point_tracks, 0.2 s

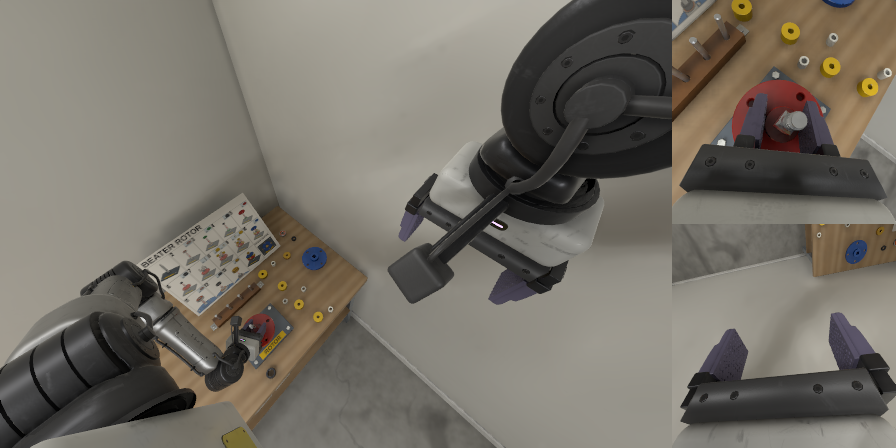R 126 29 242, 0 55 83, -74 -56 37, 94. L -271 353 785, 17 -27 95, 98 18 -12, 38. Base. Camera 960, 0 -55 -83
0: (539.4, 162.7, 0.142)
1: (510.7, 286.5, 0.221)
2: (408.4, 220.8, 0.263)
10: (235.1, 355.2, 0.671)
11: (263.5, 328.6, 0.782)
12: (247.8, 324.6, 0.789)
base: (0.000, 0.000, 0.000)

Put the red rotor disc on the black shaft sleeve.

0: (539.5, 162.5, 0.142)
1: (510.7, 286.3, 0.221)
2: (408.4, 220.6, 0.263)
10: (235.5, 355.2, 0.672)
11: (265.5, 329.1, 0.781)
12: (246.5, 324.2, 0.790)
